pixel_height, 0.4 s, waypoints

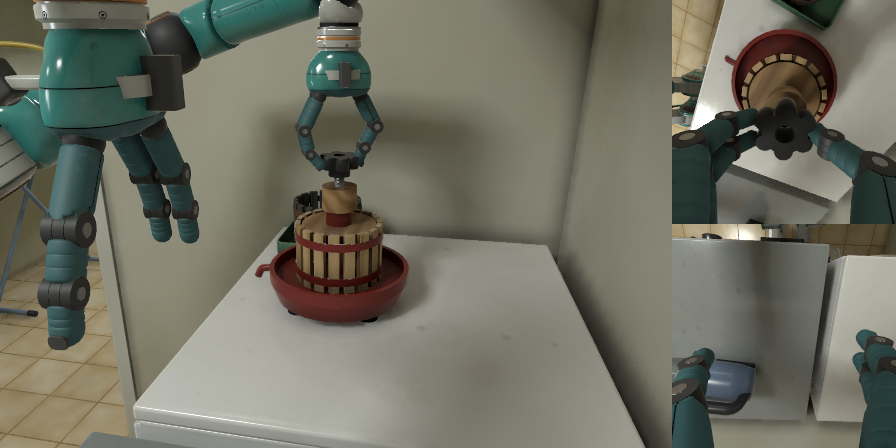R -137 143 317, 0 100 0, 11 0 99, 126, tips 0 -75 146, 12 74 147, -12 74 147. L 4 165 736, 0 100 0, 98 0 22, 42, tips 0 29 145, 12 -30 147, -12 -30 147. Base. Camera 394, 0 34 94, 100 0 0

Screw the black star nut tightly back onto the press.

R130261251 L337157227500585500485t500465484i500531490m500529490 B500500500
